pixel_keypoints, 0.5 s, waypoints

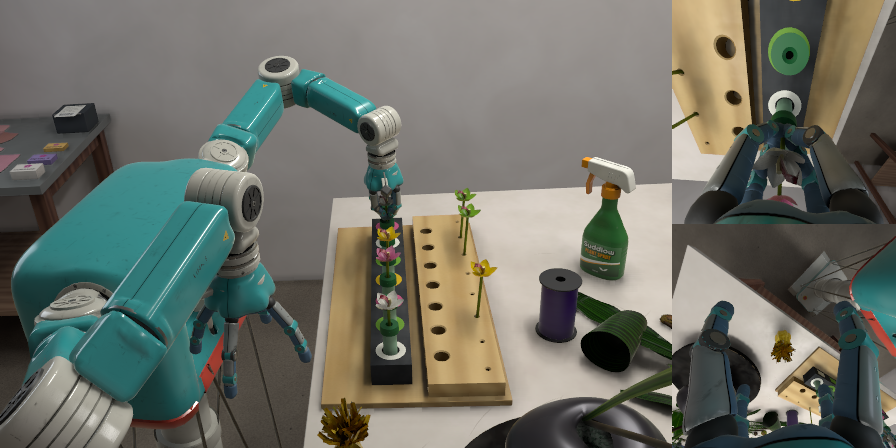R -110 160 899, 7 88 48, 20 -48 85, 126, tips 0 -73 123, 72 0 123, 0 72 123, -72 0 123. L 111 -22 1573, 10 85 52, -69 44 -58, 0, tips 0 4 123, 5 0 122, 0 -9 123, -7 0 123. Base. Camera 869, -7 -88 -47

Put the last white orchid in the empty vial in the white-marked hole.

R401566501 L545412501545488499553480502t500504500i504500500m500496500r496500500 B500500500
